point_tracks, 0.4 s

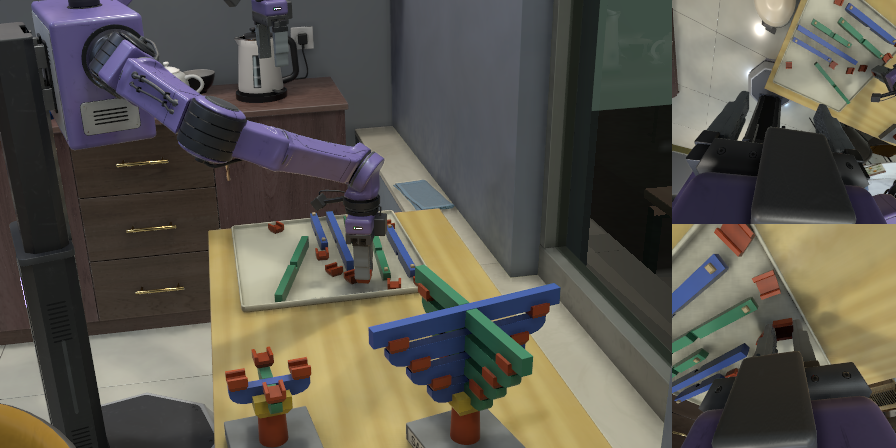R 54 88 1650, 4 92 39, -20 39 -90, 26. L -137 -363 1836, 4 92 39, 41 34 -85, 94. Base. Camera 772, -4 -92 -39
0: (361.0, 211.2, 1.604)
1: (364.8, 263.2, 1.671)
2: (360.9, 273.4, 1.630)
10: (267.9, -1.1, 1.790)
11: (281.3, 60.1, 1.788)
12: (263.0, 51.2, 1.884)
base: (0.000, 0.000, 0.000)

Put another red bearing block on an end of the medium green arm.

0: (358.1, 173.4, 1.667)
1: (359.8, 227.5, 1.723)
2: (359.9, 231.4, 1.705)
10: (267.8, -1.2, 1.790)
11: (281.2, 60.1, 1.788)
12: (263.0, 51.2, 1.885)
